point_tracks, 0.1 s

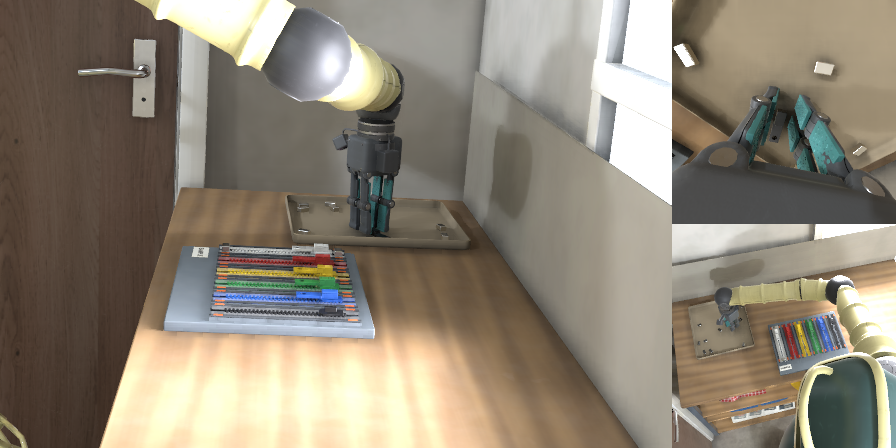R 58 -7 1933, -6 96 26, 82 -10 57, 25. Base. Camera 509, 6 -96 -26
0: (373.5, 150.5, 1.902)
1: (358.1, 220.0, 1.921)
2: (378.8, 217.5, 1.946)
base: (0.000, 0.000, 0.000)

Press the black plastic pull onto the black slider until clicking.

0: (373.0, 151.2, 1.903)
1: (357.8, 220.6, 1.922)
2: (378.4, 218.1, 1.947)
